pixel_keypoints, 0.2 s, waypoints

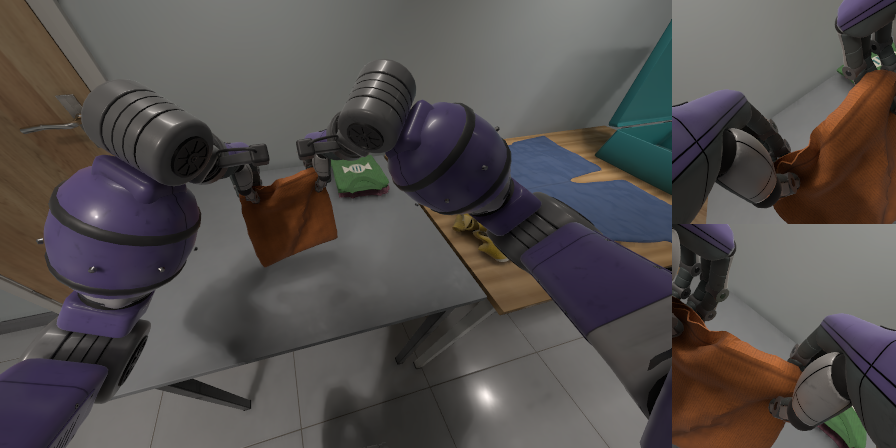R -37 -80 445, -12 60 79, -43 -75 51, 5, tips 15 39 123, 21 58 125, 4 60 125, -12 54 122. L -153 -56 421, 5 57 82, 15 81 -57, 5, tips 16 -39 123, 21 -59 125, 5 -59 125, -13 -55 122. Base. Head -11 47. Camera 1283, 0 -68 -73

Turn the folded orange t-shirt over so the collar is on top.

R488352507484439515480429507t501507498i500495498m500498499r500501500 L392368515420456517420445509t500494498i499504499m500502499r500500500 B500500500 E501500
